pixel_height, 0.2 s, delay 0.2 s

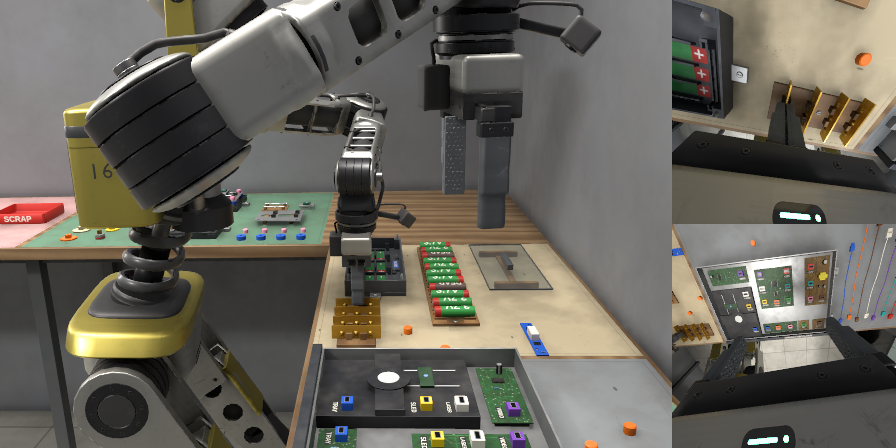R 114 134 547, 0 100 0, 7 0 -100, 110. L 25 418 1011, 0 100 0, -5 0 -100, 1. Base. Camera 449, -1 27 96, 100 3 0

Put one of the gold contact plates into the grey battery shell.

R469194315 L357279057500500500499 B500500500
